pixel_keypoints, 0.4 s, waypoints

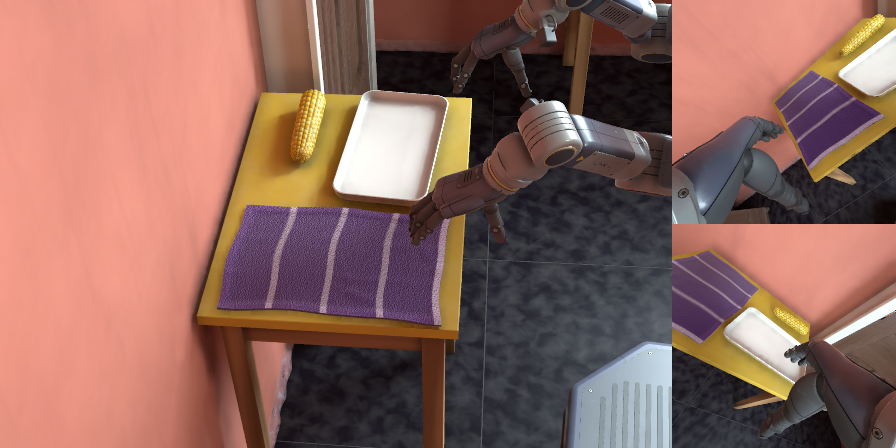R 269 -235 1805, 6 71 70, -97 -11 20, 96, tips 15 -12 123, 21 106 124, 4 106 125, -13 107 122, -28 104 102. L 180 10 1524, 6 71 70, 97 11 -20, 96, tips 15 12 123, 21 -106 124, 4 -106 125, -13 -107 122, -28 -104 102. Base. Camera 2008, -7 -71 -70

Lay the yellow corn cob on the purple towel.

R653211501683302501616294502 L619420502657518501579506502 B574513500
